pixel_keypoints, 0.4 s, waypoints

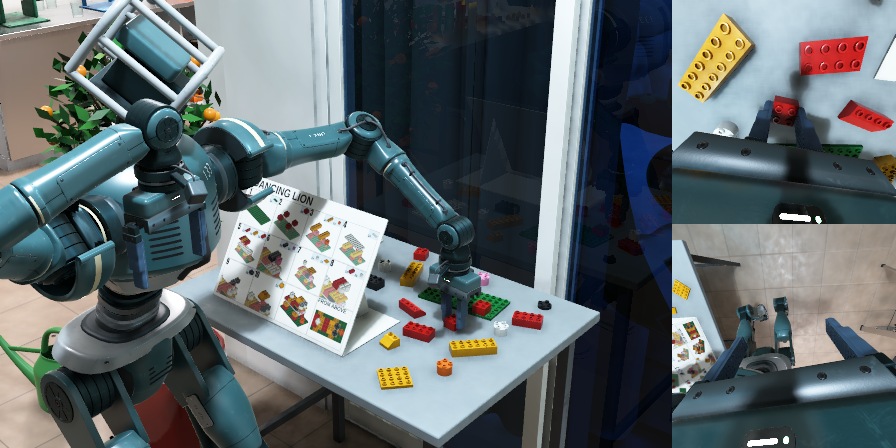R -238 56 1243, 3 91 41, -55 36 -76, 110. L 258 208 1876, 4 91 41, -65 -29 71, 30. Base. Camera 988, -3 -91 -41

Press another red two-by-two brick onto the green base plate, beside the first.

R326441500 L634532513629602506636606518 B500500500
